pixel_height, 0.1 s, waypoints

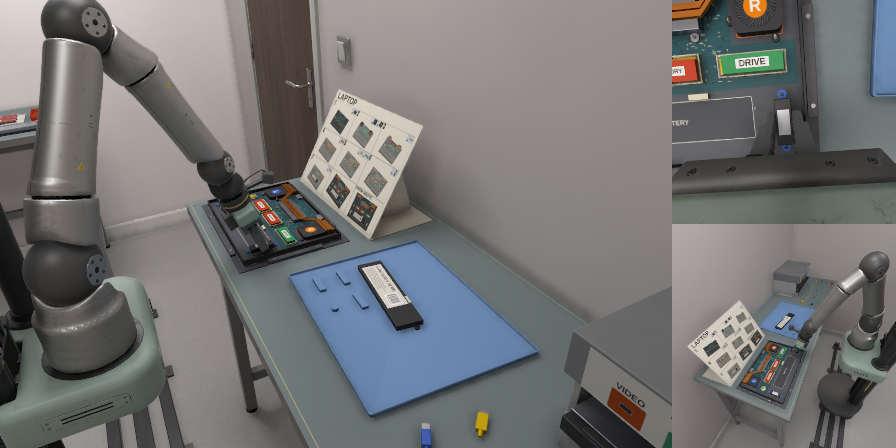R -207 611 1016, 29 94 14, 44 0 -90, 19. Base. Camera 648, -2 49 87, 100 5 0

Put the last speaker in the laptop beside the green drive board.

R260245030500500500492 B500500500
